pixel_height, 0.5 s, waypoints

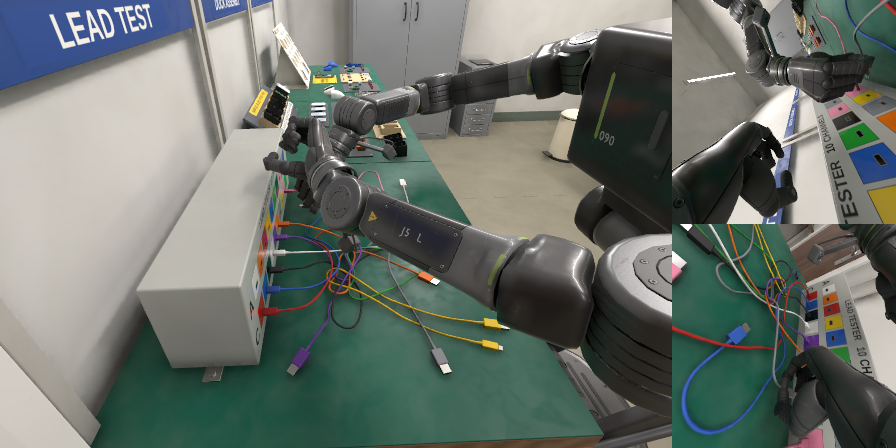R -61 410 661, -42 90 13, -28 1 -96, 0, tips 18 39 107, 20 49 107, 6 44 65, -10 43 58, -22 41 53. L -110 224 558, -91 -1 42, -41 22 -88, 10, tips 17 -29 106, 18 -65 108, 6 -43 74, -10 -40 66, -21 -39 60. Base. Camera 431, -1 56 83, 100 2 0

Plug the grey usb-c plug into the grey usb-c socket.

R311208026491488504500t501504498i500497498m500500500r500500500l500500500 L272147207500500500501t500500500i500501500m500500500r500500500l500500500 B500500500
